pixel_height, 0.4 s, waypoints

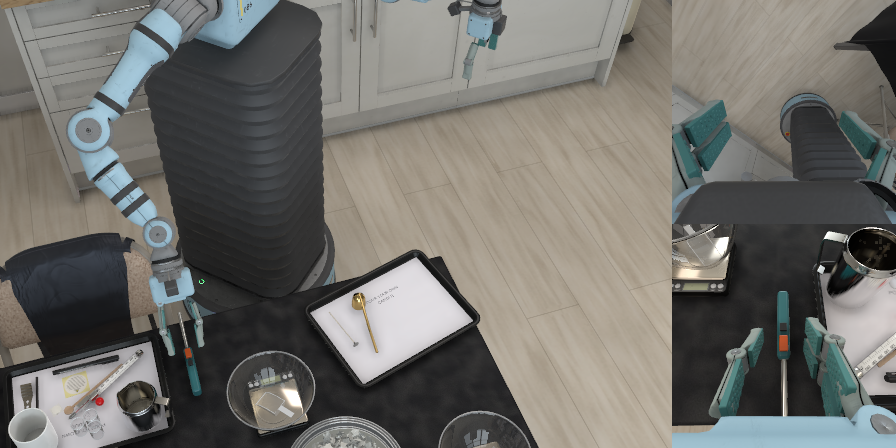R -314 1428 902, 20 72 -66, -96 1 -28, 48. L 329 1203 1526, 0 100 0, -46 0 -89, 120. Camera 1490, 0 76 65, 100 0 0

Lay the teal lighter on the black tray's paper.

R187351033499500500490 L476061287
